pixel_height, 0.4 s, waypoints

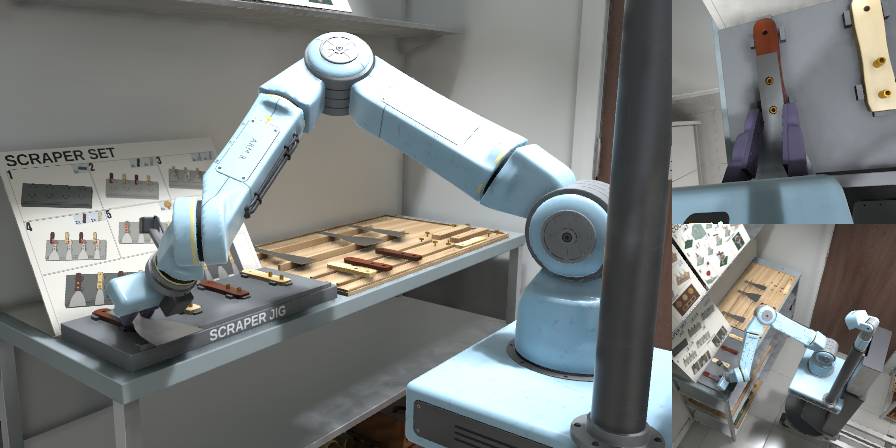R -273 312 900, -54 71 45, 64 0 77, 20. Base. Camera 363, 0 20 98, 100 0 0

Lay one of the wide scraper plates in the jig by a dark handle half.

R143313048500500500480
